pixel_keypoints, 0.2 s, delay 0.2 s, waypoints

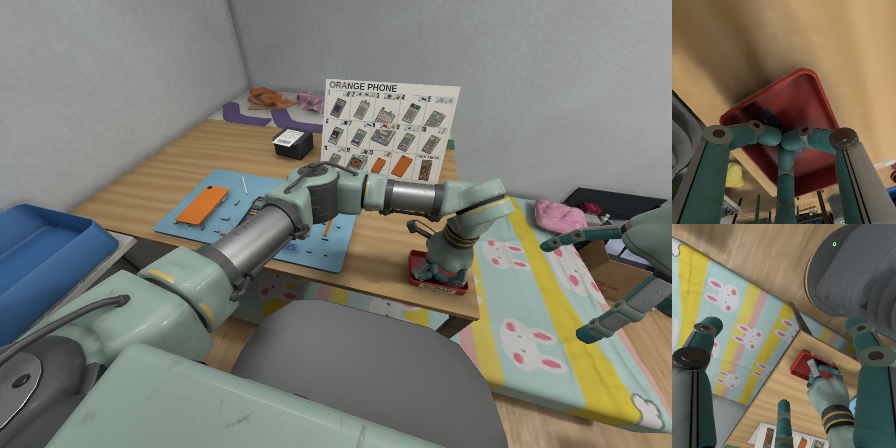R 376 95 319, 0 66 75, -97 -19 17, 142, tips 0 -82 147, 71 41 147, -71 41 147. L 234 127 545, 0 67 75, 22 -73 65, 4, tips 0 6 131, 12 -5 132, -11 -3 132. Base. Camera 501, 0 -66 -75

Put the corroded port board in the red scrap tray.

R857520502829619501697577502 L614533501594567507595585494t500511502i503497501m496495500 B500500500
